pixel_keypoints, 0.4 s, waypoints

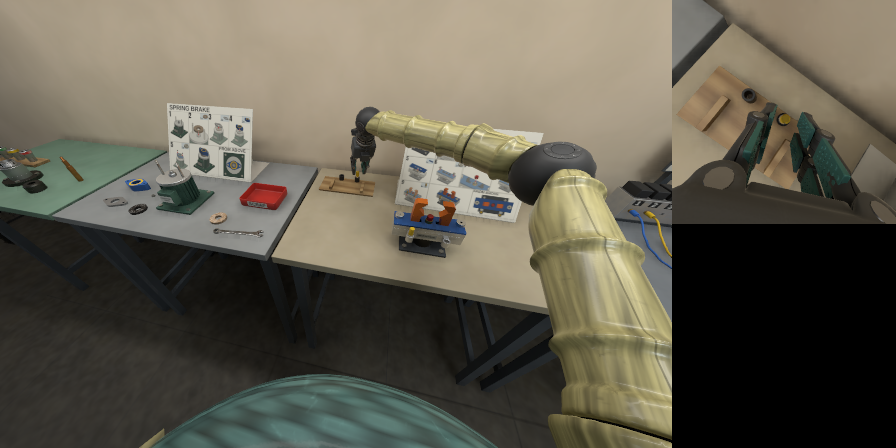R 94 -236 930, -5 40 92, 99 -8 9, 30. Base. Camera 532, 0 -74 -67

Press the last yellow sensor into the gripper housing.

R526397529 B500500500
